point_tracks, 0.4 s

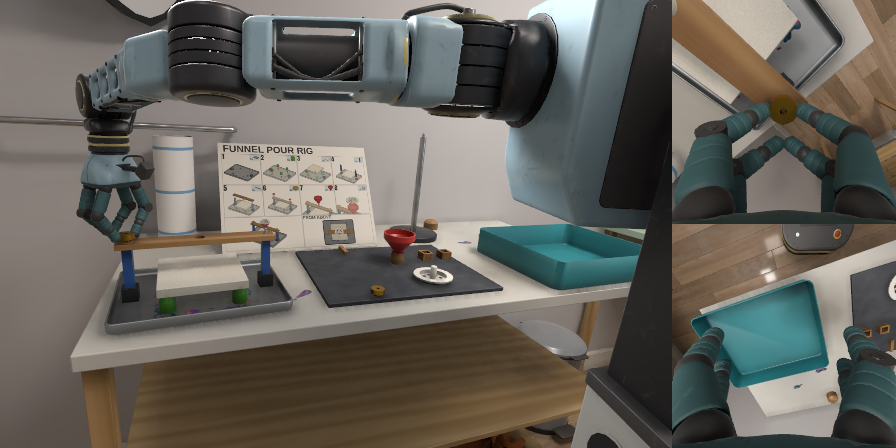R 569 -142 839, -5 96 26, -100 -5 -4, 112, tips 19 -66 131, 19 66 131, -19 66 131, -19 -66 131. L -381 11 666, -6 96 26, -42 21 -88, 21, tips 19 18 130, 19 -19 131, -19 -7 127, -19 7 127. Base. Camera 338, 6 -96 -26
0: (606.9, 101.1, 0.808)
1: (622.9, 159.8, 0.842)
2: (564.7, 156.7, 0.837)
3: (0.019, -0.066, 0.131)
4: (0.019, 0.066, 0.131)
5: (-0.019, 0.066, 0.131)
6: (-0.019, -0.066, 0.131)
10: (109.8, 160.1, 0.635)
11: (105.1, 232.2, 0.648)
12: (126.9, 226.8, 0.684)
13: (0.019, 0.018, 0.130)
14: (0.019, -0.019, 0.131)
15: (-0.019, -0.007, 0.127)
16: (-0.019, 0.007, 0.127)
base: (0.000, 0.000, 0.000)

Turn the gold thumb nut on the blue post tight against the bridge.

0: (607.2, 101.1, 0.808)
1: (623.1, 159.9, 0.842)
2: (564.9, 156.7, 0.836)
10: (122.1, 159.9, 0.645)
11: (119.9, 228.0, 0.674)
12: (135.9, 228.3, 0.678)
13: (0.019, 0.011, 0.128)
14: (0.019, -0.006, 0.127)
15: (-0.019, -0.006, 0.127)
16: (-0.019, 0.006, 0.126)
